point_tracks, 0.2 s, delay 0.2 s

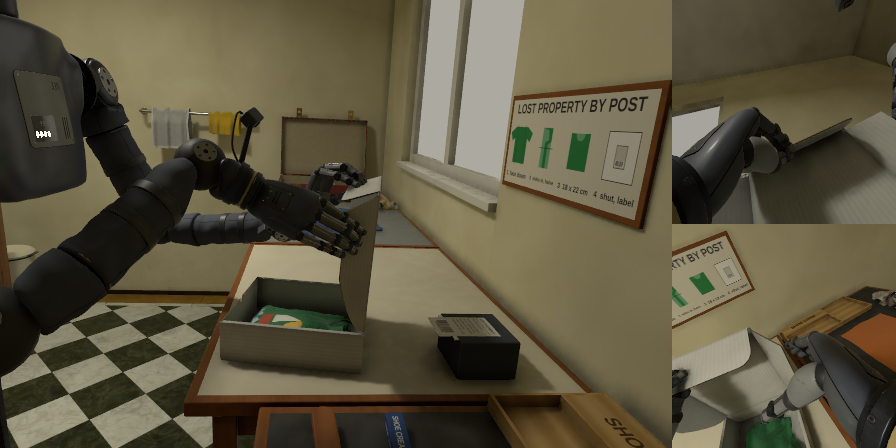R -12 5 710, 47 43 77, 79 18 -59, 96, tips 15 -12 123, 21 106 124, 4 106 125, -13 107 122, -28 102 103. L 38 -72 850, 86 11 -50, 5 96 29, 0, tips 14 -39 124, 20 -52 125, 4 -53 125, -13 -53 122, -28 -51 109. Base. Camera 442, 5 -97 -23
0: (286.6, 190.0, 0.618)
1: (301.4, 220.0, 0.744)
2: (357.1, 233.0, 0.676)
3: (0.015, -0.012, 0.123)
4: (0.021, 0.106, 0.124)
5: (0.004, 0.106, 0.125)
6: (-0.013, 0.107, 0.122)
7: (-0.028, 0.102, 0.103)
10: (303.8, 182.7, 0.910)
11: (354.8, 191.3, 0.853)
12: (354.4, 181.2, 0.847)
13: (0.014, -0.039, 0.124)
14: (0.020, -0.052, 0.125)
15: (0.004, -0.053, 0.125)
16: (-0.013, -0.053, 0.122)
17: (-0.028, -0.051, 0.109)
base: (0.000, 0.000, 0.000)

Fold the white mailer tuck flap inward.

0: (287.3, 190.4, 0.618)
1: (301.9, 220.4, 0.744)
2: (357.6, 233.4, 0.676)
4: (0.021, 0.105, 0.124)
7: (-0.028, 0.104, 0.102)
10: (306.3, 190.9, 0.914)
11: (357.3, 196.7, 0.855)
12: (356.4, 186.7, 0.850)
13: (0.015, -0.055, 0.118)
14: (0.020, -0.043, 0.122)
15: (0.004, -0.049, 0.123)
16: (-0.012, -0.048, 0.119)
17: (-0.028, -0.050, 0.109)
base: (0.000, 0.000, 0.001)
